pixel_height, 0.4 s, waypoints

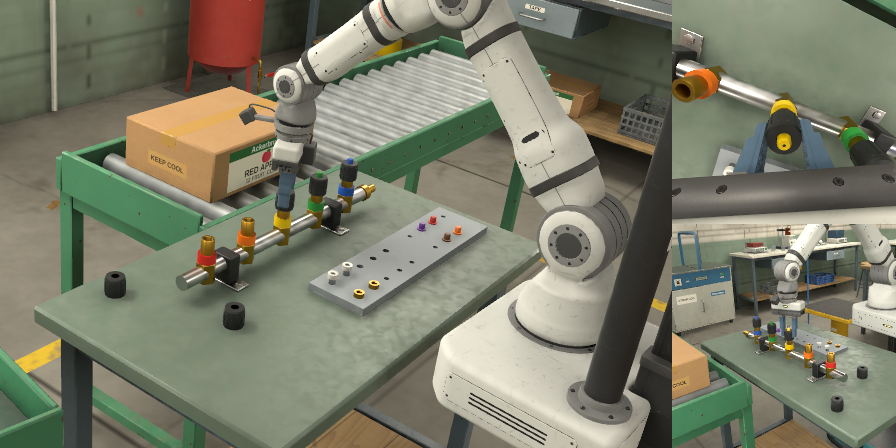R -2 747 1575, 0 100 0, 15 0 99, 32. Base. Camera 866, 6 45 89, 99 -12 0

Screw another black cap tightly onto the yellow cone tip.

R284196119500520500511
